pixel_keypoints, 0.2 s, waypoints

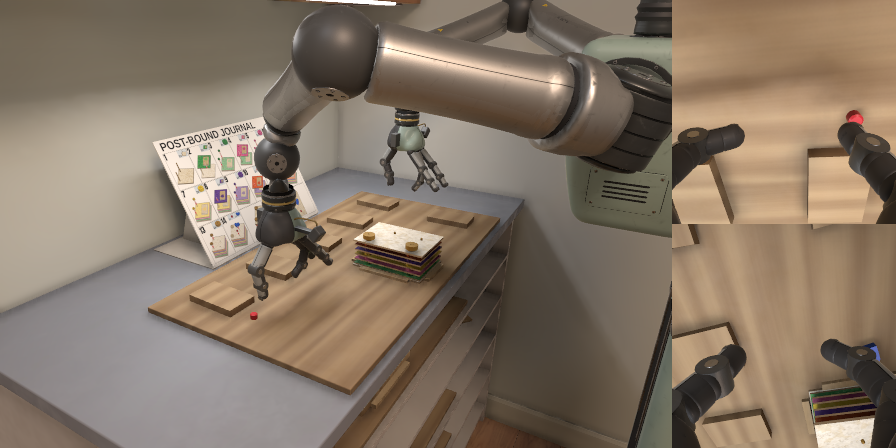R 170 -106 1302, -1 93 37, 78 24 -57, 52, tips 0 -36 145, 23 103 129, 0 34 147, -23 103 129. L -99 106 949, 0 93 37, -65 28 -70, 64, tips 0 48 144, 23 -103 129, 0 -33 134, -23 -102 129. Base. Camera 1373, 1 -93 -37

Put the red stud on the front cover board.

R568366500555433499577440502t500500500i500500500m500500500r500500500 L424512472412614483443595466t500491491i500500500m500510496r500499500 B500500500
